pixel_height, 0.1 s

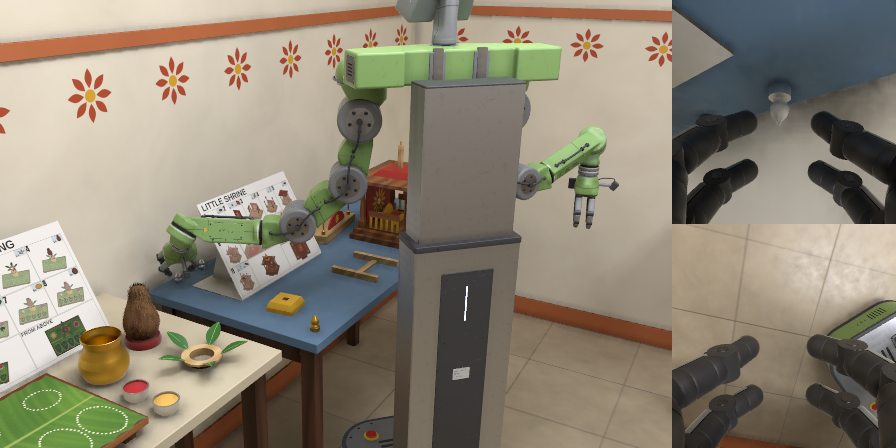R 764 735 2043, 0 100 0, -30 0 -96, 30, tips 19 -23 147, 18 23 147, -18 23 146, -18 -23 146. L -473 829 1912, -27 71 65, -92 0 -39, 33, tips 19 24 147, 18 -25 146, -18 -25 146, -18 25 147. Base. Camera 895, 0 34 94, 100 0 0

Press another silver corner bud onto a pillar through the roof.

R581220160500500500501t500500500i500501500m500500500r500500500 L176265065500500500499t500500500i500500500m500500500r500501500
